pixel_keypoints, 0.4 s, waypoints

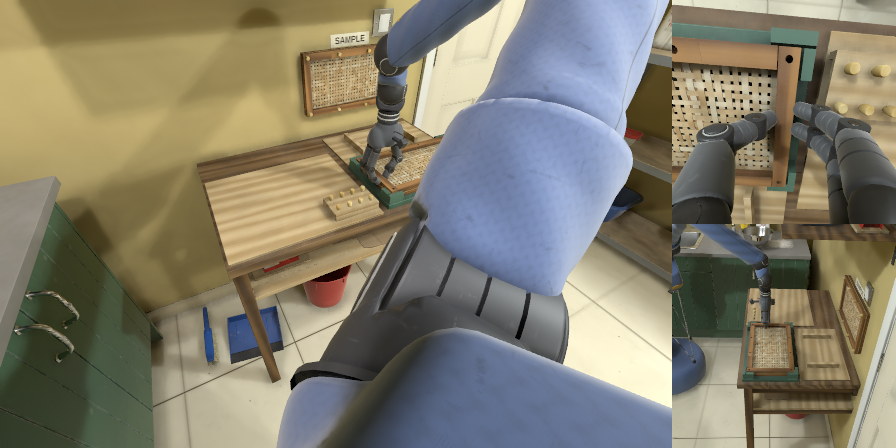R 143 -158 952, -1 74 68, -89 30 -34, 19, tips 0 -21 176, 15 21 178, -15 20 178. Base. Head -63 42. Camera 582, 0 -74 -67

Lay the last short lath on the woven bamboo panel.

R548373500547423498539426502t500499500i500501500m500501500 B500500500
